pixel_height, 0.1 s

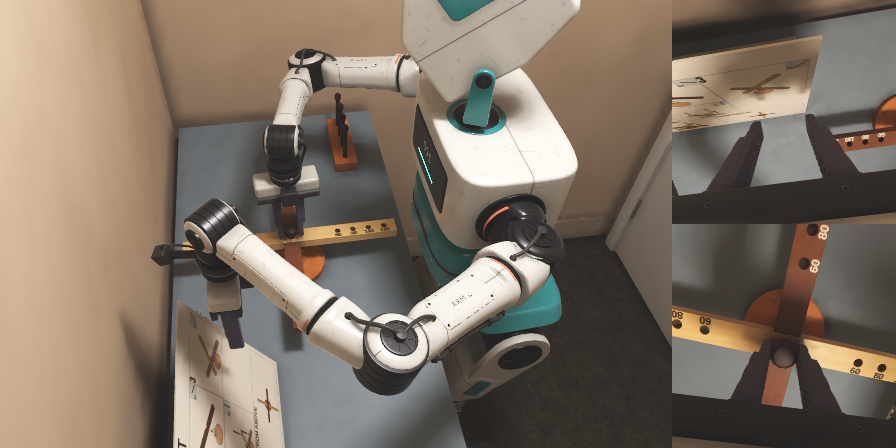R -104 1026 890, 0 100 -1, 97 0 22, 32. L -175 902 568, 0 100 0, -14 0 99, 56. Base. Camera 1143, 0 75 66, 100 0 0

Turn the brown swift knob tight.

R289230117500464500510 L235324240 B500500500
